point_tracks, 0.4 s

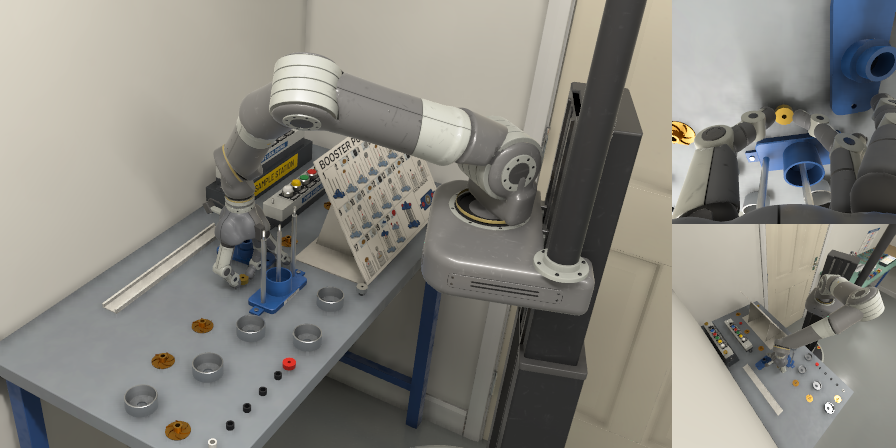R -202 109 1730, -3 83 55, 64 -40 65, 21, tips 0 -23 175, 30 110 168, 0 21 177, -30 106 172. Base. Camera 1903, 6 -85 -53
0: (240.0, 227.4, 1.664)
1: (234.9, 277.7, 1.717)
2: (248.5, 269.4, 1.743)
3: (0.000, -0.023, 0.175)
4: (0.030, 0.110, 0.168)
5: (0.000, 0.021, 0.177)
6: (-0.030, 0.106, 0.172)
base: (0.000, 0.000, 0.000)

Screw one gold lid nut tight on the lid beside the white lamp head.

0: (238.4, 201.5, 1.656)
1: (235.9, 251.4, 1.714)
2: (244.6, 246.3, 1.731)
3: (0.000, -0.016, 0.173)
4: (0.030, 0.097, 0.175)
5: (0.000, 0.010, 0.173)
6: (-0.030, 0.109, 0.169)
